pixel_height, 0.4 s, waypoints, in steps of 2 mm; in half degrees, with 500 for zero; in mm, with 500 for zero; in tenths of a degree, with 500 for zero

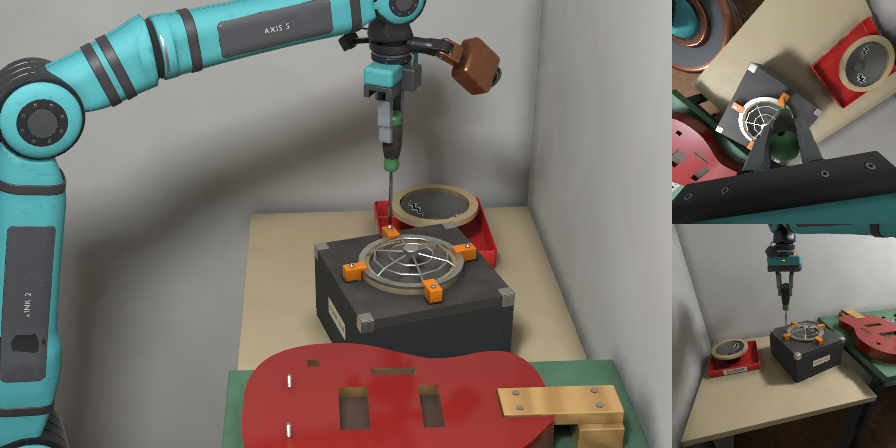R 76 713 1649, 0 100 0, 43 1 90, 31. Base. Camera 1814, -1 47 88, 100 2 0

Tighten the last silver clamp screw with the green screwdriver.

R391129550500376499492 B500500500
